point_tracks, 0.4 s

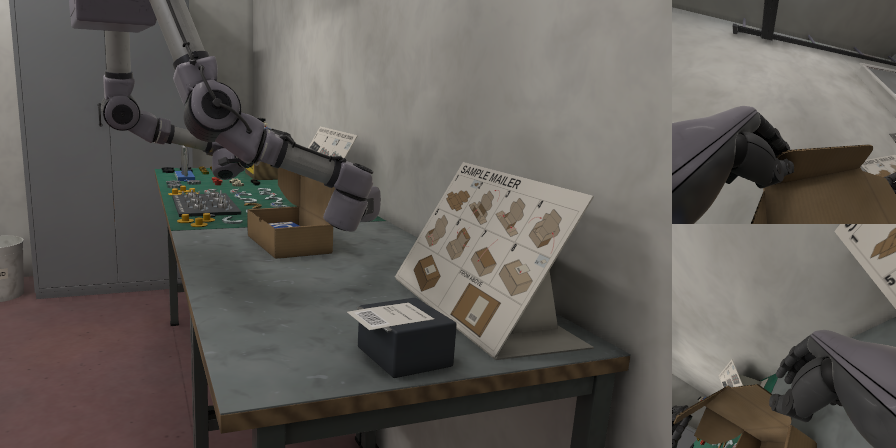R 34 -74 1410, -41 -13 90, 91 -7 40, 23, tips 15 28 124, 22 66 125, 5 66 125, -11 40 66, -27 38 60. L -130 -206 1640, 85 34 -40, -34 94 7, 0, tips 15 -41 123, 21 -53 125, 5 -52 125, -12 -43 56, -28 -40 50. Base. Camera 420, 3 -97 -23
0: (372.6, 196.6, 1.301)
1: (340.9, 192.3, 1.401)
2: (357.3, 191.5, 1.419)
3: (0.015, 0.028, 0.124)
4: (0.022, 0.066, 0.125)
5: (0.005, 0.066, 0.125)
6: (-0.011, 0.040, 0.066)
7: (-0.027, 0.038, 0.060)
10: (253.7, 136.4, 1.688)
11: (287.1, 152.1, 1.641)
12: (289.5, 145.3, 1.639)
13: (0.015, -0.041, 0.123)
14: (0.021, -0.053, 0.125)
15: (0.005, -0.052, 0.125)
16: (-0.012, -0.043, 0.056)
17: (-0.028, -0.040, 0.050)
base: (0.000, 0.000, 0.000)

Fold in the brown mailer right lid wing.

0: (367.9, 194.7, 1.320)
1: (336.9, 190.8, 1.420)
2: (353.3, 190.0, 1.437)
4: (0.022, 0.067, 0.125)
6: (-0.012, 0.040, 0.066)
7: (-0.027, 0.038, 0.059)
10: (253.7, 136.4, 1.688)
11: (287.1, 152.2, 1.641)
12: (289.5, 145.3, 1.639)
13: (0.020, -0.075, 0.105)
14: (0.019, -0.033, 0.115)
15: (0.005, -0.034, 0.114)
16: (-0.012, -0.042, 0.057)
17: (-0.027, -0.040, 0.051)
